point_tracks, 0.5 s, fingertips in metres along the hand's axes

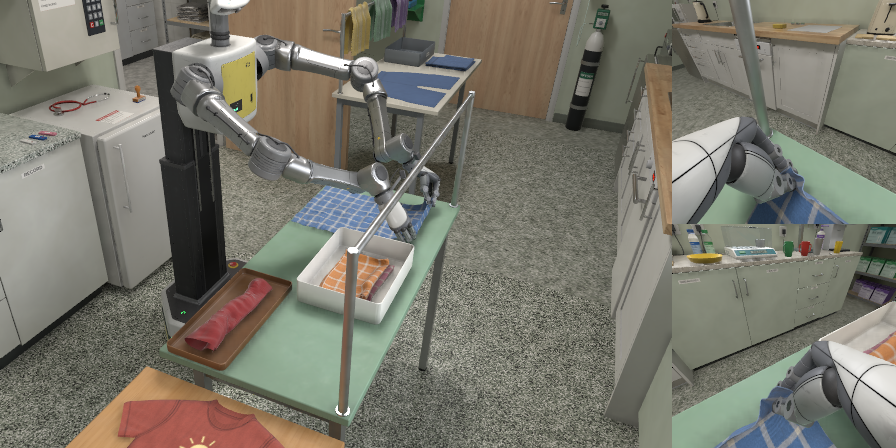R 241 39 1872, 40 61 69, 26 64 -72, 0, tips 18 45 134, 24 56 136, 6 51 135, -12 52 131. L 338 -75 2066, 6 100 1, -86 6 -50, 0, tips 17 -43 135, 26 -53 135, 8 -51 136, -11 -51 132. Base. Camera 1847, 4 -86 -51
0: (397.6, 211.8, 1.789)
1: (408.5, 232.9, 1.879)
2: (410.6, 237.0, 1.865)
3 thumb: (0.018, 0.045, 0.134)
4 index: (0.024, 0.056, 0.136)
5 middle: (0.006, 0.051, 0.135)
6 ring: (-0.012, 0.052, 0.131)
10: (427.8, 168.6, 2.065)
11: (427.5, 202.2, 2.061)
12: (431.9, 202.0, 2.071)
13 thumb: (0.017, -0.043, 0.135)
14 index: (0.026, -0.053, 0.135)
15 middle: (0.008, -0.051, 0.136)
16 ring: (-0.011, -0.051, 0.132)
base: (0.000, 0.000, 0.000)

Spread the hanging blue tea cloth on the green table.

0: (397.9, 212.0, 1.790)
1: (408.9, 233.2, 1.879)
2: (411.1, 237.3, 1.864)
3 thumb: (0.021, 0.072, 0.122)
4 index: (0.021, 0.037, 0.128)
5 middle: (0.005, 0.043, 0.131)
10: (427.6, 169.0, 2.064)
11: (427.8, 202.7, 2.061)
12: (432.2, 202.4, 2.071)
13 thumb: (0.021, -0.074, 0.121)
14 index: (0.020, -0.036, 0.128)
15 middle: (0.006, -0.043, 0.131)
16 ring: (-0.011, -0.052, 0.132)
